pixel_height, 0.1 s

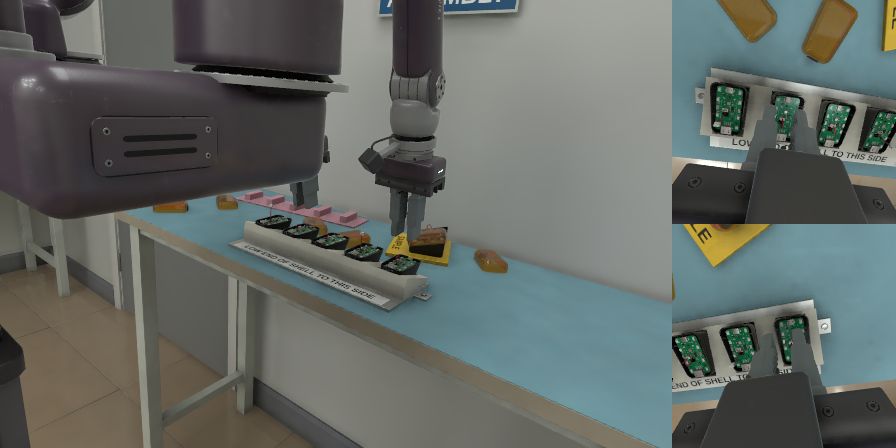R 129 207 669, 8 99 13, 79 2 -61, 18. L -42 205 802, 14 99 10, 79 -5 -61, 18. Base. Camera 302, 2 30 96, 100 -8 0

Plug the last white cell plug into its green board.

R396223101518500492500 L297195102513500485500 B500500500
